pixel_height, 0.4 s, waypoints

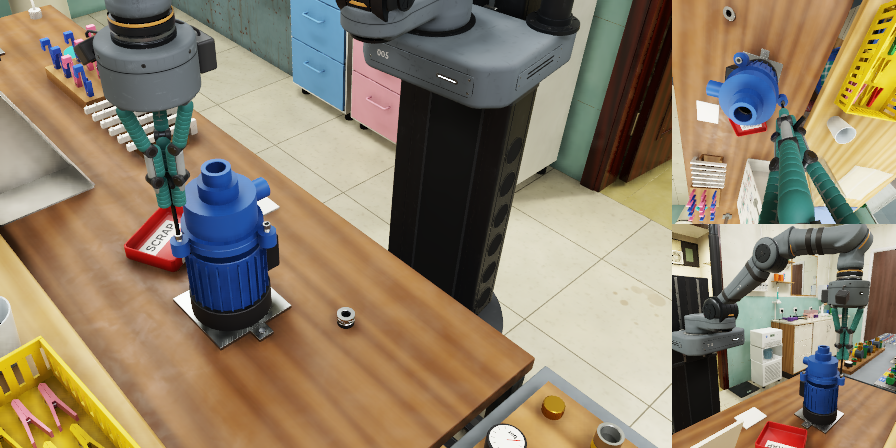R -187 505 656, 0 100 -1, 19 -1 -98, 4. Base. Camera 732, 1 64 77, 100 -1 0

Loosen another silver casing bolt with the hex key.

R170193229500501500496 B500500500
